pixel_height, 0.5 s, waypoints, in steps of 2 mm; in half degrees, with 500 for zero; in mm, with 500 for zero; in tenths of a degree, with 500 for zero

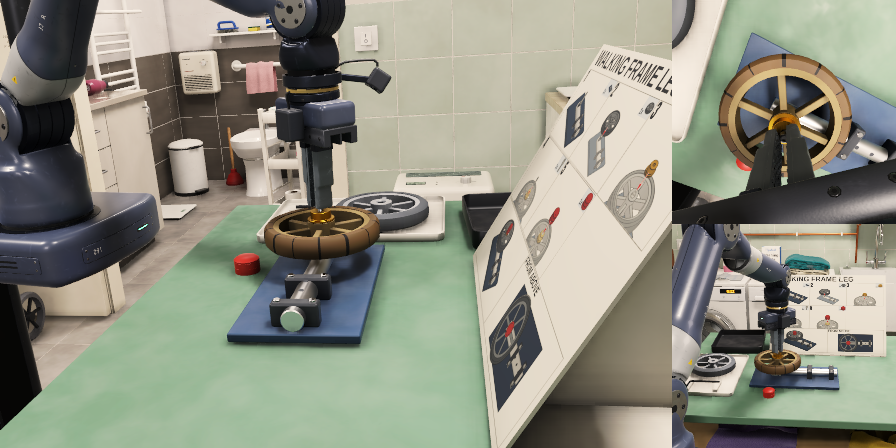R -36 215 790, -2 100 1, 55 2 -83, 8. Base. Camera 1170, -2 30 95, 100 7 0

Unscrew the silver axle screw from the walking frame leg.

R318193479501468499492 B500501500
